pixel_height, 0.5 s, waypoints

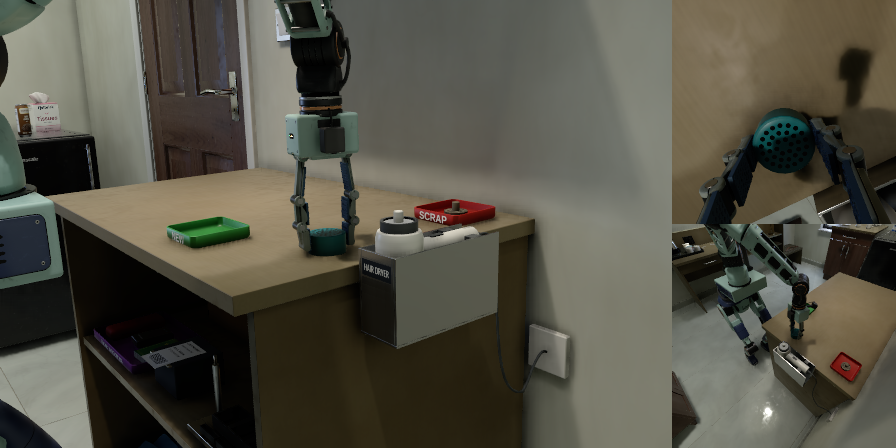R -24 243 969, 0 100 -1, 92 0 38, 58. Base. Camera 271, -1 23 97, 100 4 0

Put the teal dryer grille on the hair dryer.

R325215055500489500491
